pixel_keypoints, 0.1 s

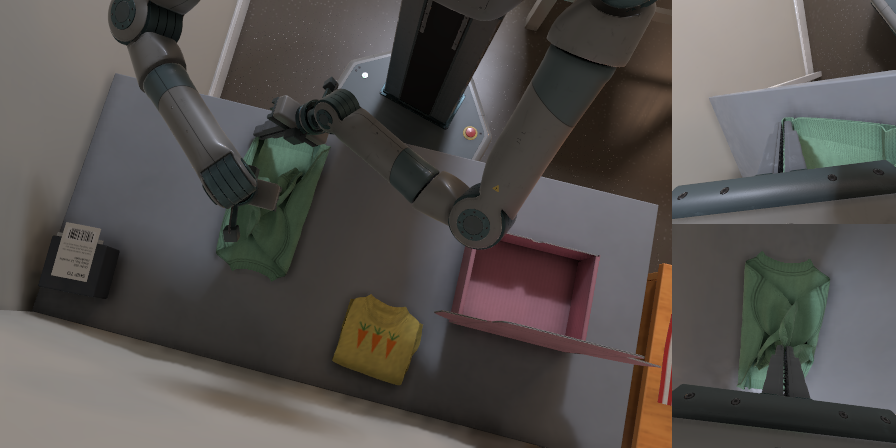R -164 -56 1173, 4 5 100, -96 -26 5, 3. L -169 -208 1281, -66 3 75, 70 38 60, 4. Base. Camera 1245, 0 -18 -98

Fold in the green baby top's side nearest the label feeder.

R424457513437468512429464512 L457350500430368502420357498 B500500500
